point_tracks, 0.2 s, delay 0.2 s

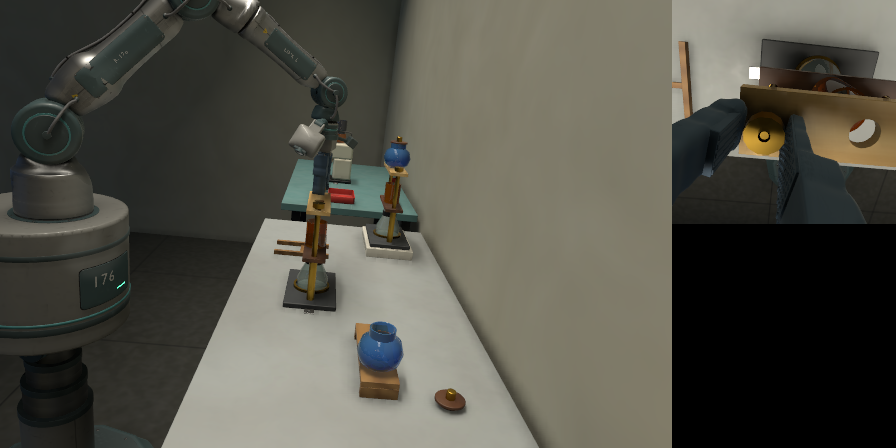R -44 -89 1318, -11 95 28, -18 26 -95, 29. Base. Camera 557, 10 -95 -29
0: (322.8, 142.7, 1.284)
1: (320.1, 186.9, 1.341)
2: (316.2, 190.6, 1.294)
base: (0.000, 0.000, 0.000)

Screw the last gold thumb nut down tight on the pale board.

0: (320.6, 142.5, 1.287)
1: (320.4, 187.7, 1.334)
2: (311.7, 189.0, 1.308)
